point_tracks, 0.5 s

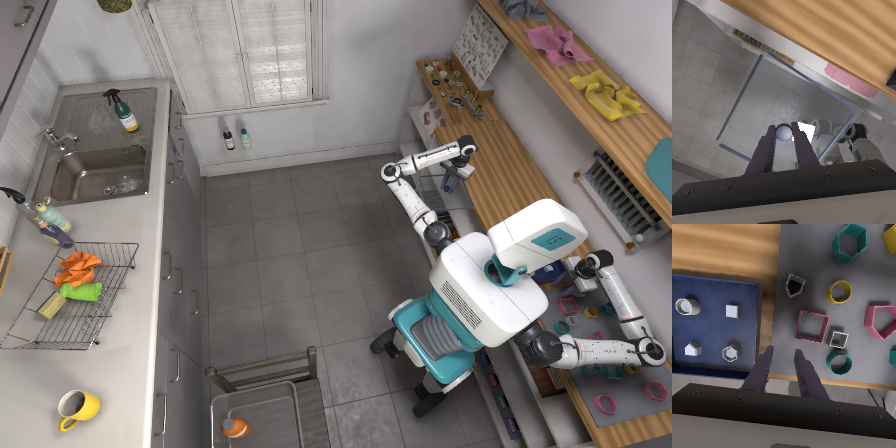R 883 263 1460, -3 55 84, 17 83 -54, 39. L 488 -155 1618, -4 56 83, 73 58 -36, 29. Base. Camera 1408, 4 -56 -83
0: (574.9, 276.3, 1.360)
1: (553.8, 282.4, 1.476)
2: (561.2, 296.2, 1.444)
10: (454.4, 169.1, 1.519)
11: (450.7, 190.8, 1.610)
12: (441.4, 184.8, 1.627)
base: (0.000, 0.000, 0.000)

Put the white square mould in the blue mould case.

0: (596.7, 303.6, 1.315)
1: (573.4, 307.9, 1.431)
2: (580.8, 322.7, 1.399)
10: (454.5, 169.0, 1.518)
11: (449.8, 190.1, 1.611)
12: (442.4, 185.3, 1.625)
